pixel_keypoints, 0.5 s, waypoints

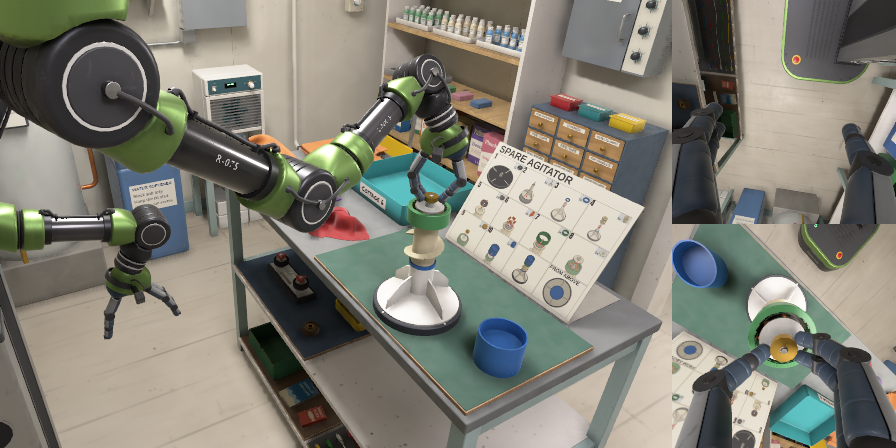R 194 -61 1089, -11 85 51, -96 -22 16, 25, tips 0 -23 145, 12 20 147, -12 19 146. L -434 215 1203, 6 84 54, -86 32 -40, 126, tips 0 75 145, 12 -74 147, -12 -74 147. Base. Camera 1645, 3 -87 -50

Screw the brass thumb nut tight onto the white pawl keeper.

R606371503600453506588454493t500509498i500492498m500492498 L292579500
